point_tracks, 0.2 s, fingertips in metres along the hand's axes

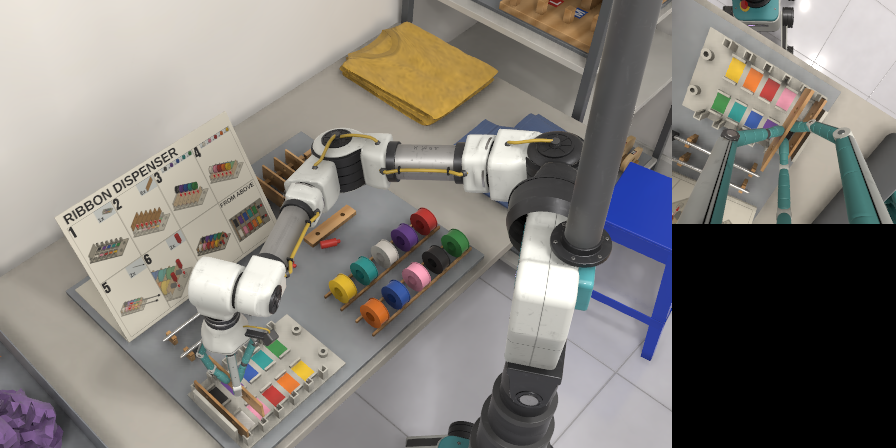R -186 287 1549, 1 66 75, -70 54 -46, 12, tips 0 -5 199, 14 8 200, -13 8 200. Base. Camera 1449, 0 -66 -75
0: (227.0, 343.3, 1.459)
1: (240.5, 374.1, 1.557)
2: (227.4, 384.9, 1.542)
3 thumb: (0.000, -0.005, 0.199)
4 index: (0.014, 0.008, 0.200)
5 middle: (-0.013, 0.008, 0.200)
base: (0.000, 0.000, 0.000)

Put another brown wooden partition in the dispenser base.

0: (226.2, 344.9, 1.460)
1: (236.9, 377.8, 1.554)
2: (228.7, 384.6, 1.545)
3 thumb: (0.000, 0.004, 0.196)
4 index: (0.012, 0.001, 0.198)
5 middle: (-0.011, 0.000, 0.198)
